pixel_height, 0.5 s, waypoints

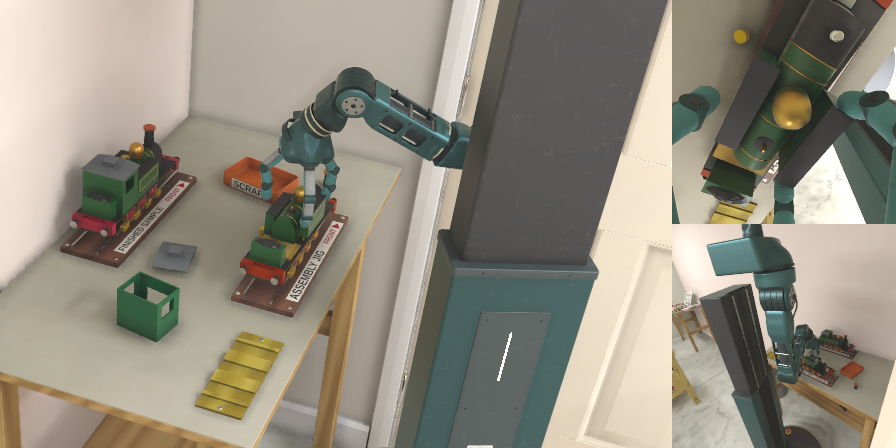R 48 895 1511, 1 100 0, 94 0 -33, 98, tips 0 -63 152, 47 27 152, -47 27 152. Base. Camera 1013, 7 52 85, 99 -12 0

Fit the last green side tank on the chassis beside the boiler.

R298203112500500500485i480488497m520488497 B500500500
